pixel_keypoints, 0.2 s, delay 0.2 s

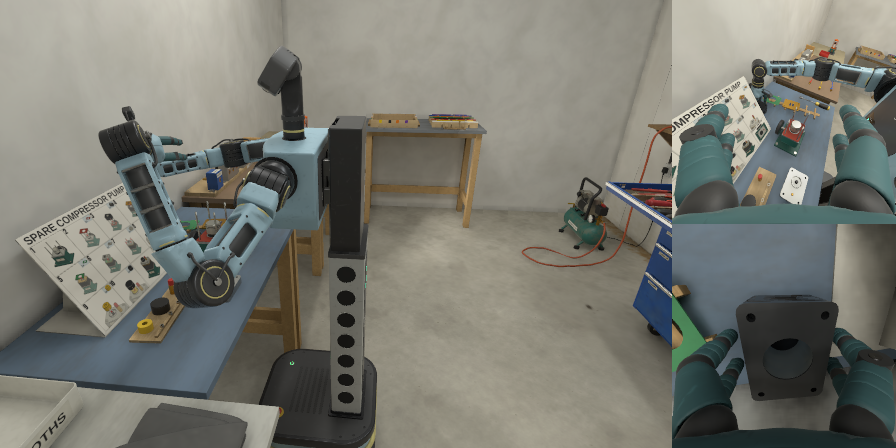R -652 31 1428, -1 94 33, -23 32 -92, 96, tips 18 -56 131, 19 56 131, -19 56 131, -19 -55 131. L -438 -162 949, -22 -5 97, 94 -28 20, 112, tips 19 66 131, 19 -66 131, -19 -66 131, -19 66 131. Base. Camera 667, 0 -91 -42

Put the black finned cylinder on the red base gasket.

R314463500328504497309519504t500506500i500494500m500494500r500506500 L304388500345388500289408500 B500500500
